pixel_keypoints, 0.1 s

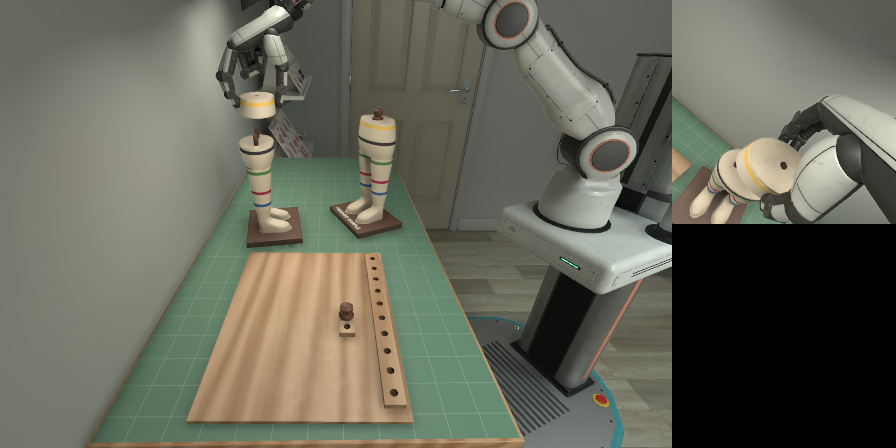R -184 -294 800, -4 87 49, -98 5 -17, 72, tips 21 19 177, 34 113 178, 9 113 178, -15 60 80, -31 59 72. Base. Camera 492, 1 -87 -50

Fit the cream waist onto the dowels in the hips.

R414225516435311513402311517t502524497i499488499m499489498r500500500l501500500 B500500500
